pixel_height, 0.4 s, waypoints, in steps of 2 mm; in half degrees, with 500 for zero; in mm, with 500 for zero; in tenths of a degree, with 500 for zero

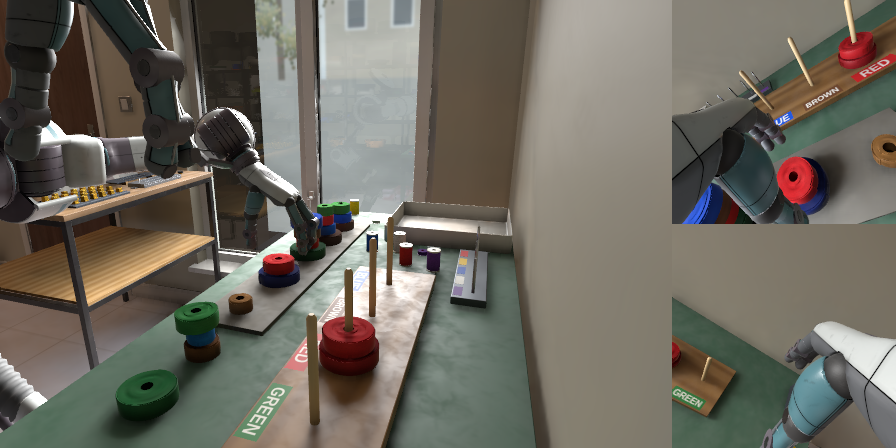R -175 32 315, 0 100 0, 94 0 -34, 119, tips 21 -14 152, 30 130 154, 6 130 155. L -127 303 864, 0 100 -1, -97 0 26, 98, tips 21 1 153, 30 -117 155, 6 -117 155. Base. Camera 1246, 0 29 96, 100 1 0

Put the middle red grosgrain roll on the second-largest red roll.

R092140607t500500500 L277246468501500500496t500497500i500502500m500503500 B500500500
